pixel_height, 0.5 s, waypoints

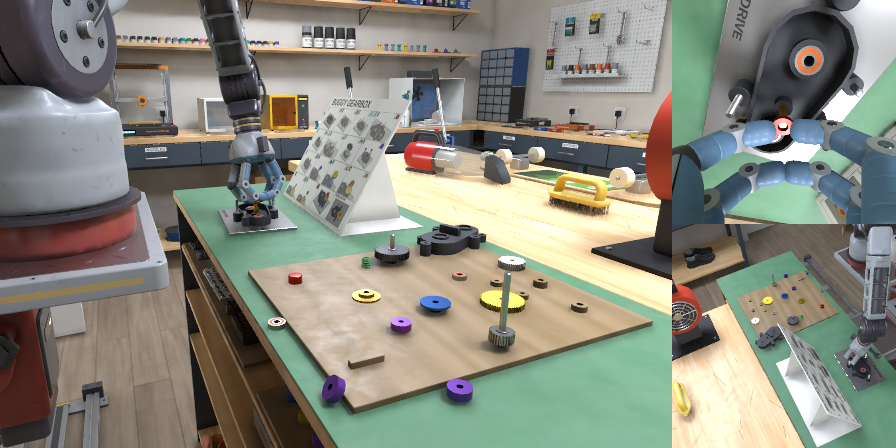R -162 239 1025, 16 97 -18, 70 2 71, 10, tips 18 -13 131, 18 13 131, -18 6 130, -18 -6 130. Base. Camera 289, 0 27 96, 100 0 0

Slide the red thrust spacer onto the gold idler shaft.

R260206040500500500490t500504498i500493497m500497498r500503498 B500500500
